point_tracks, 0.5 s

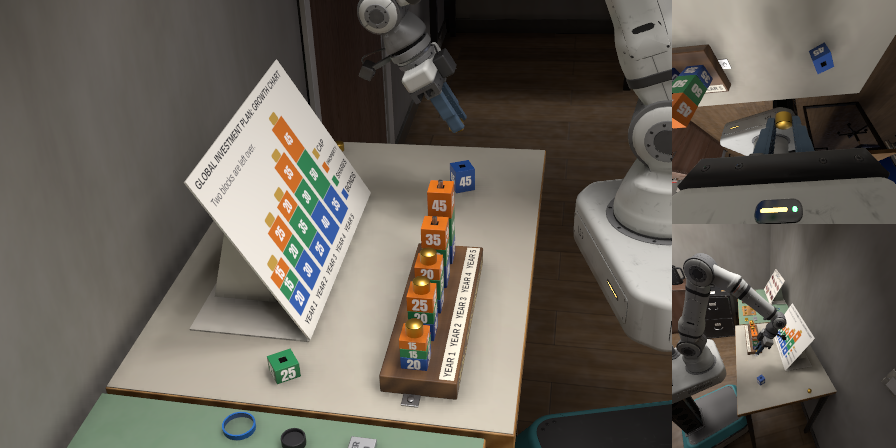R 199 -173 1493, 56 75 35, 23 -55 80, 23. Base. Camera 861, -8 -84 -54
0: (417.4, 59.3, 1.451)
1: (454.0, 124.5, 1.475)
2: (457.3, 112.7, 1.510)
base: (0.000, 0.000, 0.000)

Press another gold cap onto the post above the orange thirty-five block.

0: (400.0, 83.1, 1.319)
1: (441.6, 150.8, 1.352)
2: (443.5, 144.5, 1.368)
